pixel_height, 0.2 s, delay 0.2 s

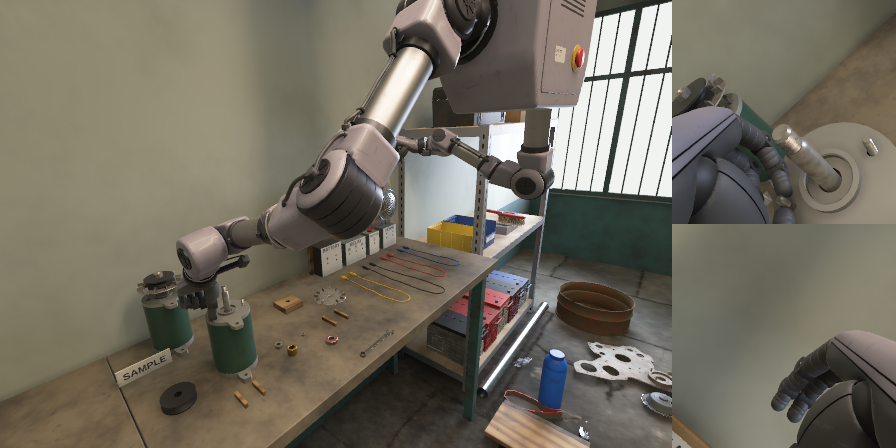R 181 128 1268, -68 65 35, -57 -76 30, 36, tips 15 22 124, 23 73 126, 5 73 125, -11 40 66, -27 38 59. L -314 404 659, 1 100 -1, 59 -1 -80, 1, tips 15 -34 108, 22 -57 109, 5 -44 70, -11 -41 62, -27 -39 56. Base. Camera 556, -2 29 96, 100 6 0

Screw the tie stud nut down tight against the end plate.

R384158428500500500501t500500500i500500500r500500499l500500500 L210316152501486501502t500501500i500497500m500500503r500501503l500501502 B500500500
